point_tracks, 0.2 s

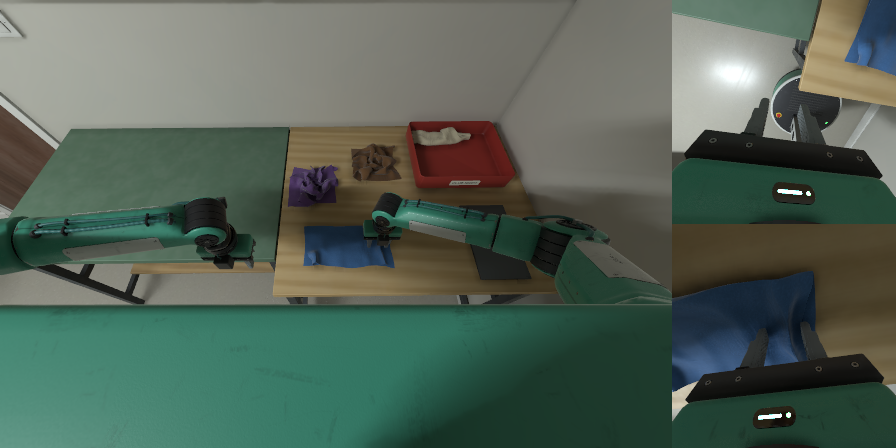R 139 65 884, 0 50 87, 100 0 0, 46. L -244 100 674, -1 50 87, 100 0 1, 41. Base. Head 0 60. Camera 815, 0 -50 -87
0: (382.2, 225.0, 0.779)
1: (366.8, 242.6, 0.884)
2: (386.6, 242.5, 0.884)
10: (222.3, 241.7, 0.570)
11: (251.4, 262.3, 0.674)
12: (227.2, 262.3, 0.673)
base: (0.000, 0.000, 0.000)
head: (-0.001, 1.046)

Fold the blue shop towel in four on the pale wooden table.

0: (382.9, 225.0, 0.779)
1: (367.4, 242.5, 0.884)
2: (387.2, 242.5, 0.883)
10: (222.3, 241.7, 0.570)
11: (251.3, 262.2, 0.674)
12: (227.2, 262.3, 0.673)
head: (0.001, 1.046)
